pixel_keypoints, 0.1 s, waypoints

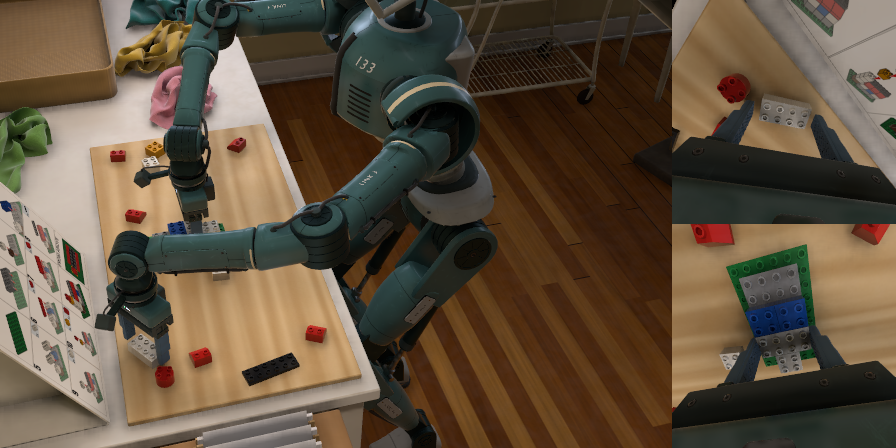R -277 11 1774, -2 75 67, -31 -64 70, 63. L -328 207 1570, -2 76 65, -77 -43 47, 78. Base. Camera 2035, 3 -75 -66

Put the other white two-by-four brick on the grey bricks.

R353436500362525503355490497 L302610504292661504330703504 B500500500
